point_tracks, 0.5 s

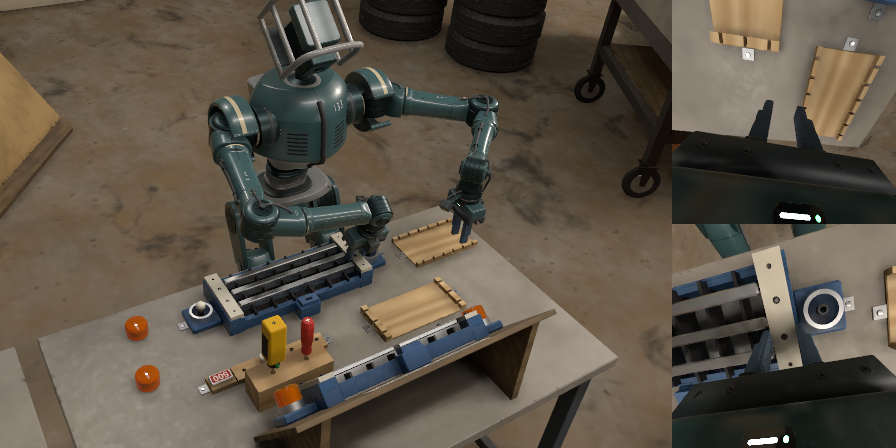R 53 81 1898, -25 54 80, 85 -27 45, 33. L 334 28 1897, -6 79 61, -43 -58 70, 30. Base. Camera 1296, 7 -79 -61
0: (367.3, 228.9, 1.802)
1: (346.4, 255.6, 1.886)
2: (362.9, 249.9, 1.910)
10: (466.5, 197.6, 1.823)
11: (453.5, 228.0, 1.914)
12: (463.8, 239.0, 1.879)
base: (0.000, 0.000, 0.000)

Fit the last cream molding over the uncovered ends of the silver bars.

0: (367.1, 229.3, 1.803)
1: (344.7, 256.8, 1.885)
2: (364.5, 249.8, 1.913)
10: (466.6, 197.5, 1.823)
11: (453.5, 228.0, 1.914)
12: (463.8, 238.9, 1.879)
